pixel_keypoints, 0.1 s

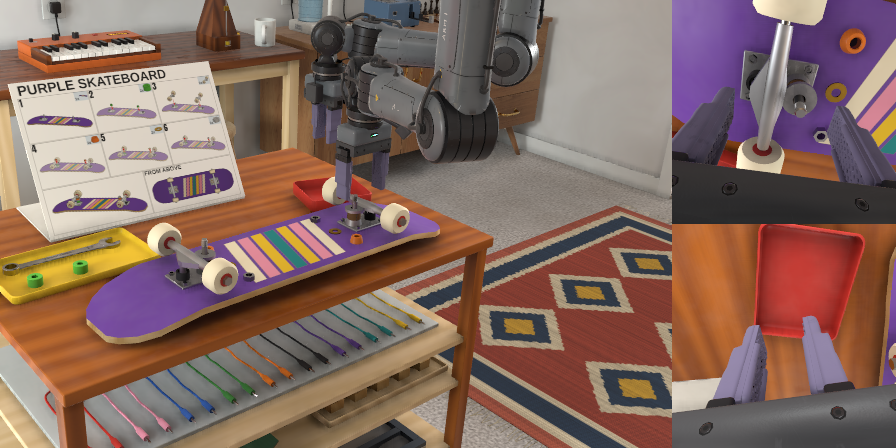R -22 -188 1738, -4 91 41, 66 33 -67, 33. L 47 -69 1534, -5 91 40, -74 24 -62, 79. Base. Camera 1411, 4 -91 -40

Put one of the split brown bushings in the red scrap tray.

R491282500481361500497370500 L527372507503472507542454507 B500500500
